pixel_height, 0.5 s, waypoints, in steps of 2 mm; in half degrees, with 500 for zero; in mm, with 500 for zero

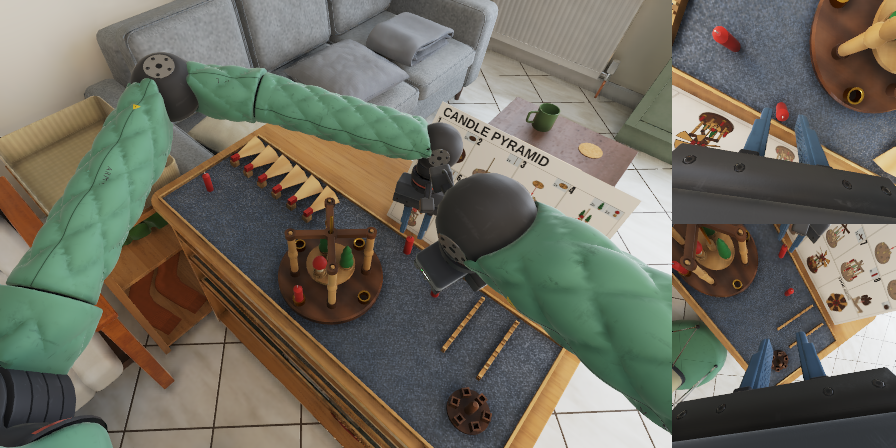R 173 488 303, 15 93 33, 85 -29 44, 30. L 179 713 540, -9 98 -19, -90 0 43, 30. Camera 1566, 1 79 61, 100 -2 0

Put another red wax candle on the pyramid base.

R453267539 L408241404500500500500
